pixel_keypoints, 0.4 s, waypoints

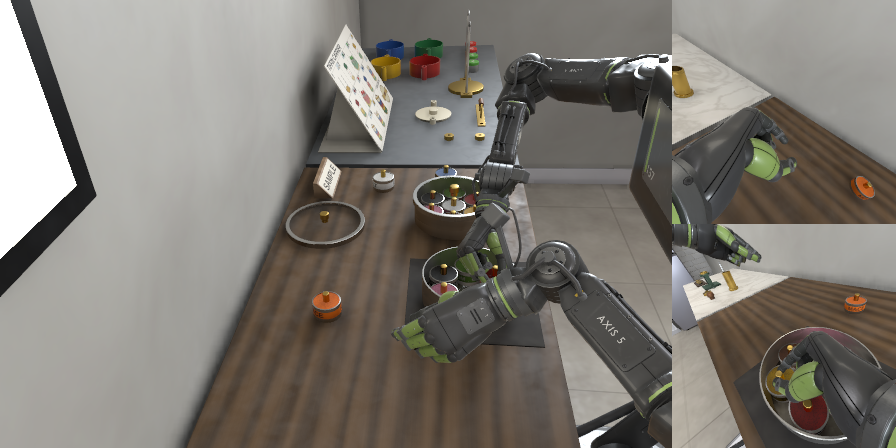R 300 114 1108, 34 92 -20, -91 28 -29, 2, tips 15 33 124, 16 56 126, 6 45 62, -10 43 56, -22 42 51. L 103 146 850, -50 28 82, 71 -42 57, 13, tips 15 -27 124, 15 -66 125, 7 -44 74, -10 -40 66, -21 -39 60. Base. Camera 778, -7 -84 -54

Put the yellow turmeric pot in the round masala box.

R632505502661590501653594503t502510497i502491497m500500500r500500500l500500500 L626631500579640502562659499t500500500i500500500m500500500l500500500 B500500500
